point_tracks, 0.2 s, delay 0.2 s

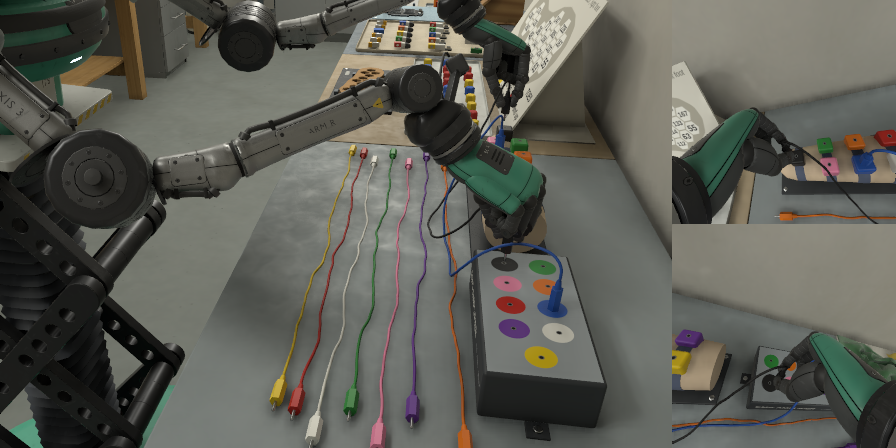R 210 9 795, 16 74 65, 89 18 -42, 1, tips 15 35 124, 16 57 126, 7 45 62, -10 43 55, -22 42 51. L 284 -208 1094, 6 97 22, -98 10 -15, 0, tips 15 -37 124, 16 -57 126, 7 -45 62, -10 -43 56, -22 -42 51. Base. Camera 508, 1 -87 -49
0: (510.3, 149.7, 0.717)
1: (500.2, 228.7, 0.799)
2: (517.4, 231.7, 0.791)
3: (0.015, 0.035, 0.124)
4: (0.016, 0.057, 0.126)
5: (0.007, 0.045, 0.062)
6: (-0.010, 0.043, 0.055)
7: (-0.022, 0.042, 0.051)
10: (505.1, 23.2, 1.068)
11: (499.9, 98.6, 1.093)
12: (511.2, 97.8, 1.096)
13: (0.015, -0.037, 0.124)
14: (0.016, -0.057, 0.126)
15: (0.007, -0.045, 0.062)
16: (-0.010, -0.043, 0.056)
17: (-0.022, -0.042, 0.051)
base: (0.000, 0.000, 0.000)

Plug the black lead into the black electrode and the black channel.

0: (507.7, 157.5, 0.730)
1: (498.9, 234.9, 0.812)
2: (515.7, 237.7, 0.804)
3: (0.017, 0.048, 0.120)
4: (0.018, 0.043, 0.120)
6: (-0.011, 0.043, 0.056)
10: (506.1, 32.4, 1.069)
11: (500.9, 107.5, 1.094)
12: (512.2, 106.7, 1.097)
13: (0.019, -0.068, 0.110)
14: (0.022, -0.027, 0.110)
16: (-0.011, -0.042, 0.056)
